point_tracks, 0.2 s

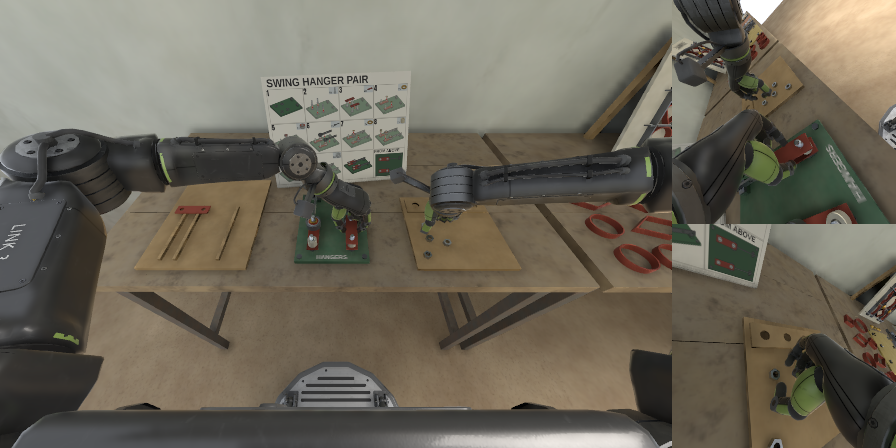R 240 -1 579, 0 65 76, 58 -62 53, 15, tips 17 25 106, 17 68 107, 7 43 75, -10 40 66, -22 39 59. L 38 11 544, 3 62 79, -100 2 2, 13, tips 14 -27 124, 15 -65 125, 6 -45 62, -10 -43 56, -22 -42 51. Base. Head 0 50. Camera 463, 0 -64 -77
0: (445.2, 186.9, 0.488)
1: (425.4, 227.0, 0.570)
2: (430.3, 218.5, 0.588)
3: (0.017, 0.025, 0.106)
4: (0.017, 0.068, 0.107)
5: (0.007, 0.043, 0.075)
6: (-0.010, 0.040, 0.066)
7: (-0.022, 0.039, 0.059)
10: (352.5, 191.9, 0.449)
11: (344.1, 227.8, 0.544)
12: (357.6, 227.6, 0.544)
13: (0.014, -0.027, 0.124)
14: (0.015, -0.065, 0.125)
15: (0.006, -0.045, 0.062)
16: (-0.010, -0.043, 0.056)
17: (-0.022, -0.042, 0.051)
base: (0.000, 0.000, 0.000)
head: (-0.001, 0.871)

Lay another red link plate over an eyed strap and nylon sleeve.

0: (445.2, 186.9, 0.488)
1: (425.5, 227.0, 0.570)
2: (430.3, 218.6, 0.588)
3: (0.017, 0.026, 0.106)
4: (0.017, 0.067, 0.108)
7: (-0.021, 0.040, 0.059)
10: (352.1, 191.9, 0.449)
11: (346.5, 227.8, 0.544)
12: (354.7, 227.6, 0.544)
13: (0.015, -0.034, 0.123)
14: (0.016, -0.059, 0.123)
15: (0.006, -0.044, 0.063)
17: (-0.021, -0.041, 0.051)
